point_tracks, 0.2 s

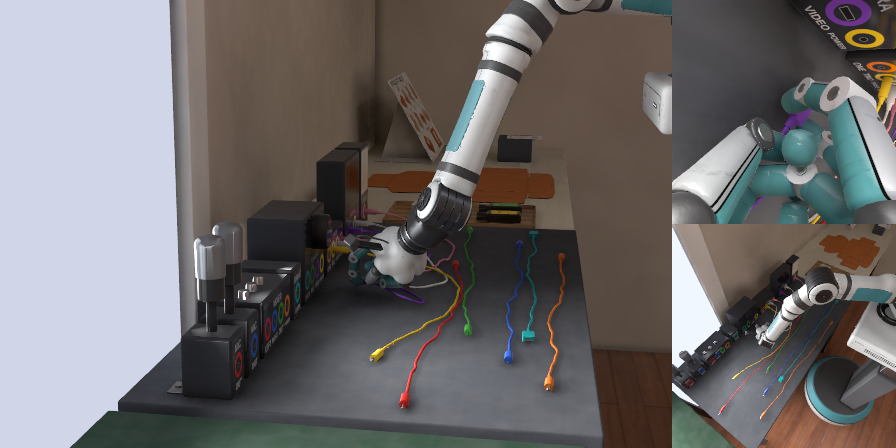R 58 106 1849, -46 53 72, 63 -38 68, 29, tips 0 23 115, 16 -10 144, 9 18 146, 19 -13 94, 24 8 72. Base. Camera 519, 0 -98 -21
0: (401.9, 248.7, 1.763)
1: (359.3, 289.4, 1.832)
2: (376.0, 277.8, 1.865)
3: (0.000, 0.023, 0.115)
4: (0.016, -0.010, 0.144)
5: (0.009, 0.018, 0.146)
6: (0.019, -0.013, 0.094)
7: (0.024, 0.008, 0.072)
base: (0.000, 0.000, 0.000)

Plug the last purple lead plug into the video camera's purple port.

0: (417.4, 241.3, 1.782)
1: (371.5, 282.9, 1.843)
2: (384.2, 271.3, 1.878)
3: (0.000, 0.032, 0.091)
4: (0.009, 0.001, 0.138)
5: (0.009, 0.004, 0.140)
6: (0.012, -0.017, 0.093)
7: (0.021, 0.007, 0.092)
